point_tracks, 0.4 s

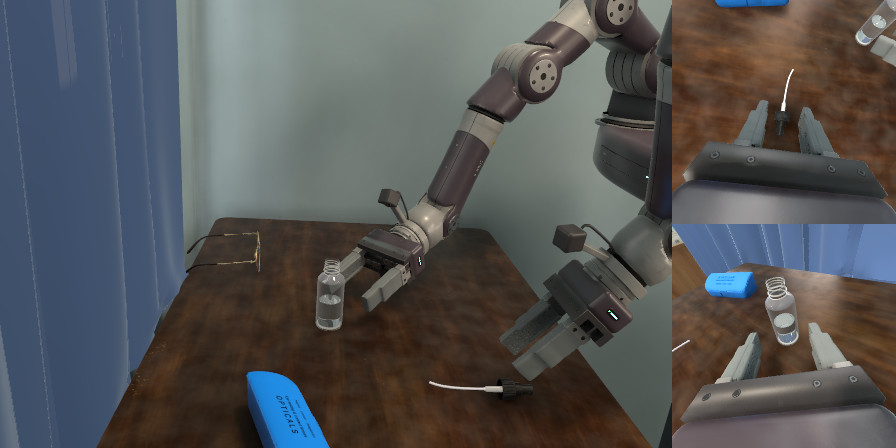R 23 100 875, -67 52 -53, -72 -27 64, 66. L 220 154 695, -70 68 23, -2 -34 94, 44. Camera 432, 5 -94 -34
0: (399.1, 246.7, 0.939)
1: (371.8, 300.0, 0.847)
2: (329.7, 280.3, 0.903)
10: (601.0, 286.4, 0.667)
11: (511.8, 338.0, 0.725)
12: (528.9, 367.5, 0.665)

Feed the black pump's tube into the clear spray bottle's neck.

0: (388.8, 254.9, 0.928)
1: (360.1, 309.8, 0.836)
2: (318.1, 289.3, 0.892)
10: (591.2, 305.6, 0.677)
11: (504.0, 355.3, 0.735)
12: (520.6, 386.0, 0.674)
